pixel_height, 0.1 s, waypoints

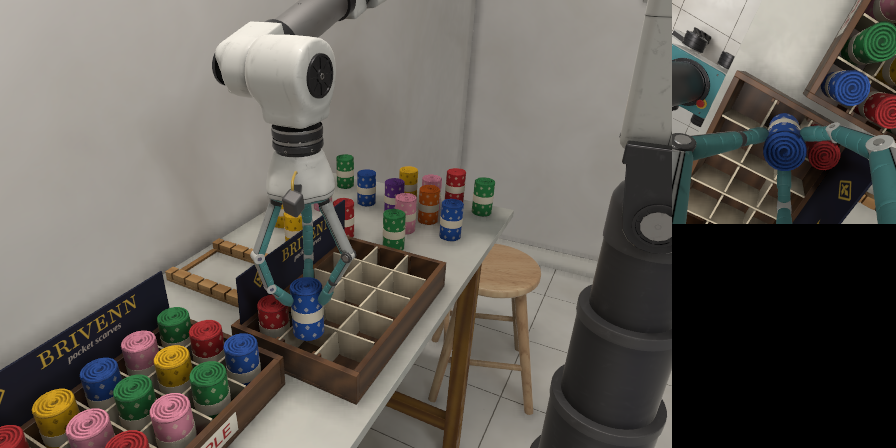R -48 406 590, 0 100 0, -85 0 52, 38, tips 0 -25 198, 22 13 199, -22 13 199. Base. Camera 531, -1 46 89, 100 2 0

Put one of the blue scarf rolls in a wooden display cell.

R306302107500500500485t500511497i483490495m517490495 B500500500
